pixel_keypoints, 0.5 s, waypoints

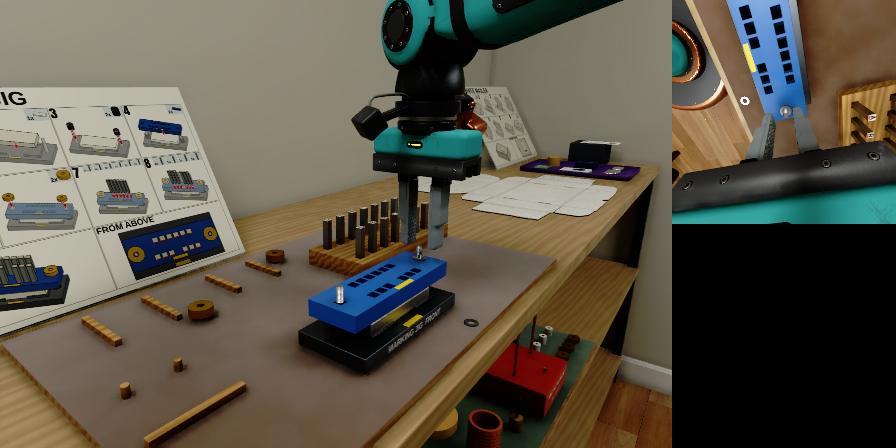R 100 13 536, 1 96 28, -77 -17 62, 25. Camera 258, -1 -96 -28

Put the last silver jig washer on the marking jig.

R648380399
